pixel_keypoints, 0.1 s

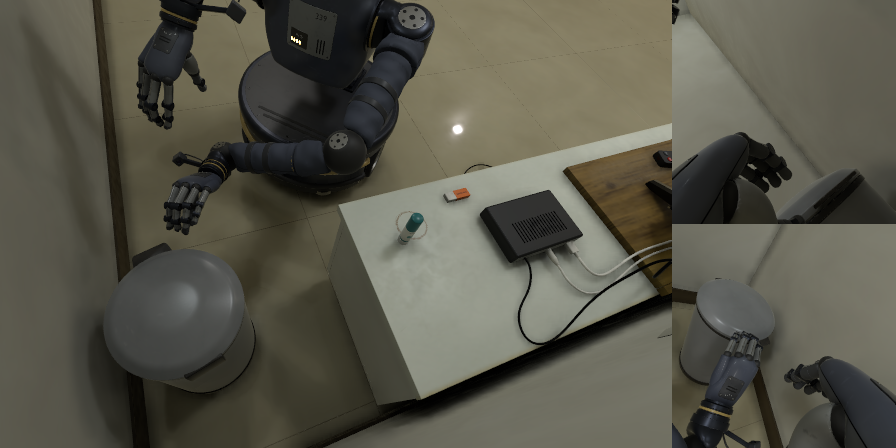R -297 -235 685, -13 49 86, -41 76 -49, 96, tips 15 -12 123, 21 106 124, 4 106 125, -13 107 122, -28 104 102. L -323 4 726, -16 97 -17, 5 18 98, 37, tips 15 -21 124, 21 -73 125, 4 -73 125, -12 -74 122, -28 -76 109. Camera 1050, 13 -49 -86

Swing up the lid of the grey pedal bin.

R331235500 L350432531337514513324501508t500500500i500500500m500500500r500500500l500500500
